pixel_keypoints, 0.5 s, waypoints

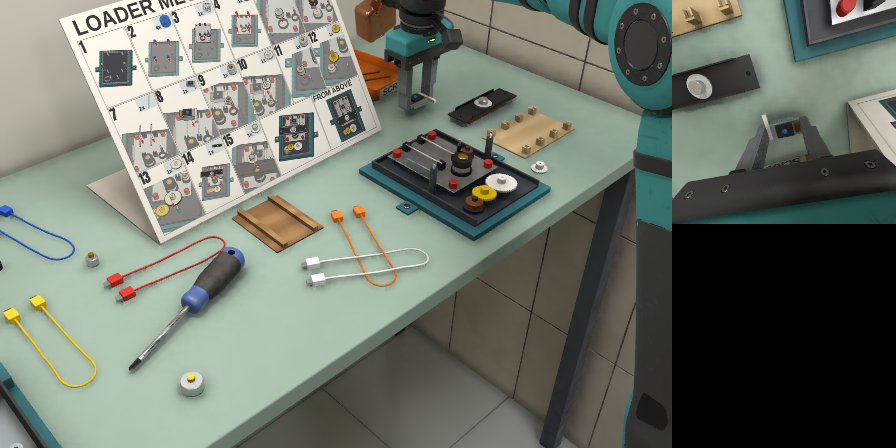R 133 -212 1240, 1 79 61, -75 41 -52, 43. Base. Camera 1460, 0 -80 -61

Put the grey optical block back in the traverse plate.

R627185417630289421607306423 B500500500
